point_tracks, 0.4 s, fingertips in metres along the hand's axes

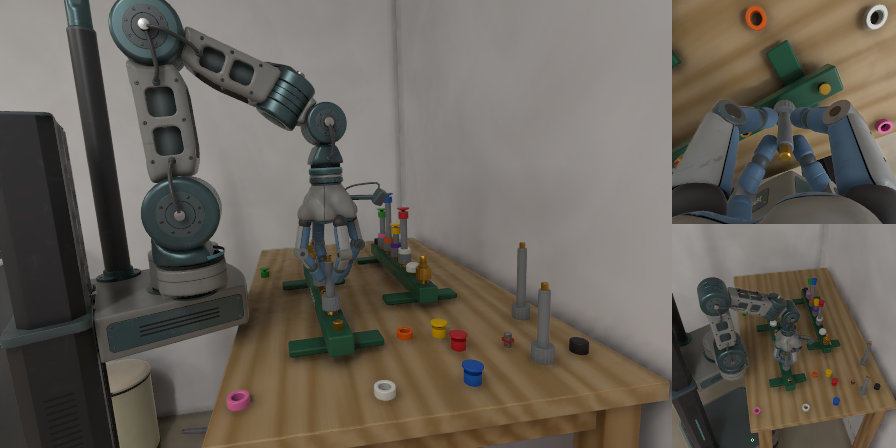R -8 86 686, 5 99 16, -90 12 -42, 26, tips 0 -23 158, 23 0 158, 0 22 157, -23 0 157. Base. Camera 1150, -6 -99 -16
0: (326.7, 204.8, 0.667)
1: (341.6, 267.3, 0.695)
2: (319.0, 271.5, 0.676)
3 thumb: (0.000, -0.023, 0.158)
4 index: (0.023, 0.000, 0.158)
5 middle: (0.000, 0.022, 0.157)
6 ring: (-0.023, 0.000, 0.157)
base: (0.000, 0.000, 0.000)

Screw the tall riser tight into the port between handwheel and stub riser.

0: (326.5, 186.8, 0.661)
1: (342.4, 250.5, 0.690)
2: (317.8, 254.6, 0.670)
3 thumb: (0.000, -0.025, 0.158)
4 index: (0.025, 0.000, 0.158)
5 middle: (0.000, 0.024, 0.157)
6 ring: (-0.025, 0.000, 0.157)
